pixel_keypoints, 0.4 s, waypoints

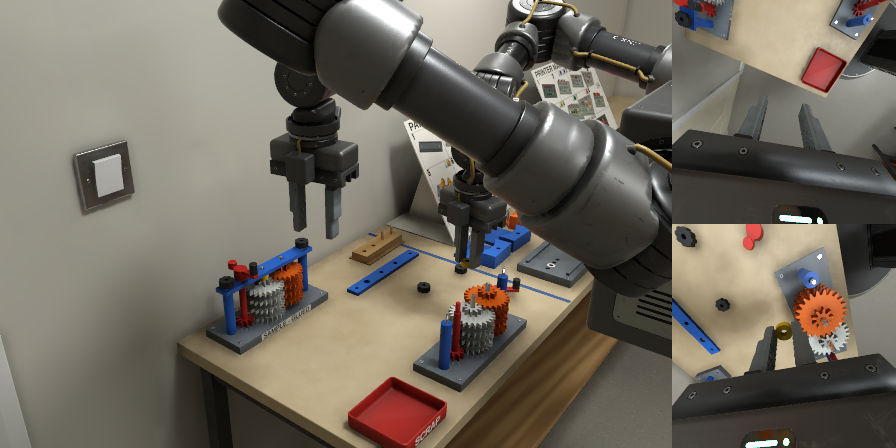R 232 59 1165, 1 91 42, 63 32 -71, 21. L -28 2 915, 1 91 42, 87 20 -45, 41. Base. Camera 1487, -2 -91 -42

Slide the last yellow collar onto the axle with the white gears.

R642480435631576431642581445 L477376500499507499460493501 B500500500
